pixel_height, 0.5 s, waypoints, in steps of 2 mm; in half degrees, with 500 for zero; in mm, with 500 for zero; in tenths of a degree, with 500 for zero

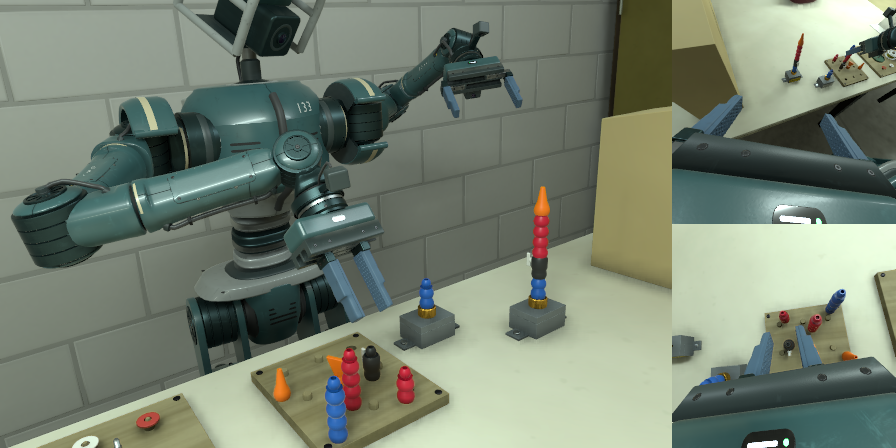R 19 275 565, 37 77 -51, -80 -1 -60, 33. L 285 97 1036, 7 56 -82, -100 8 -3, 110. Base. Camera 1388, -2 29 96, 100 7 0

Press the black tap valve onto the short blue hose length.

R369331538 L485104646 B500500500
